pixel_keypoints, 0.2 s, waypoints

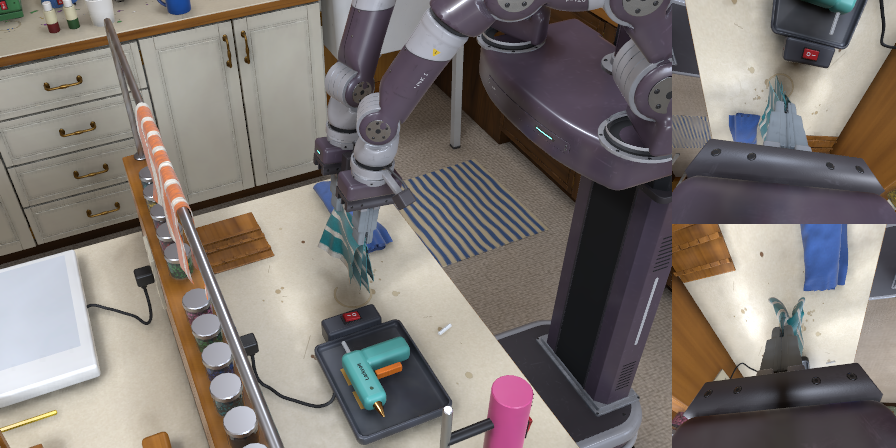R 8 -40 1325, -6 83 55, 92 -16 35, 4. L 45 17 1257, -8 78 61, -92 17 -35, 4. Base. Camera 1780, -4 -76 -64

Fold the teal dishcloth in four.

R508376500497466499511463501 L533427500520514501531512499 B500500500
